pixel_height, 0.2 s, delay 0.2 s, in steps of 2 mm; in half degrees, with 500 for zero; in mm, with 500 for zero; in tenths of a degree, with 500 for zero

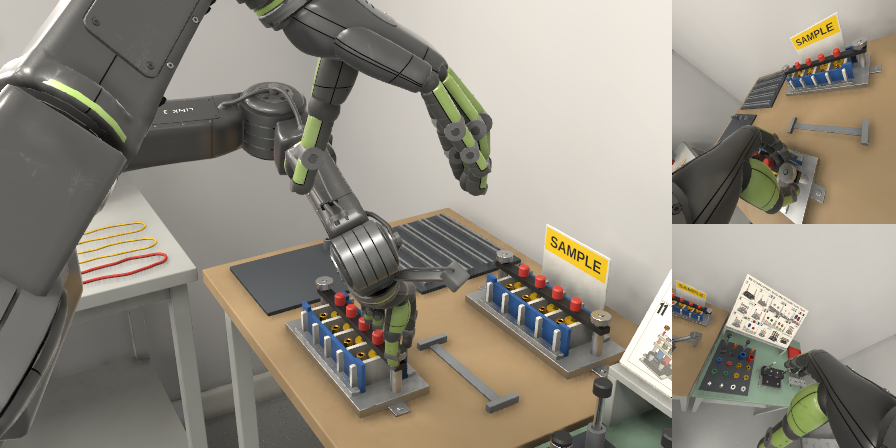R 29 209 521, 0 100 0, 100 0 10, 96, tips 15 -12 123, 21 106 124, 4 106 125, -13 107 122, -28 104 102. L 65 609 883, 1 100 0, -27 0 -96, 33, tips 15 -23 124, 24 -71 126, 7 -71 125, -10 -40 66, -21 -39 59. Base. Camera 1542, -1 43 90, 100 3 0

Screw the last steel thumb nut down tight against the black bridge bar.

R383171667t500500500 L396347467500495501492t500496500i500505500m500505500r500500500l500500499 B500500500
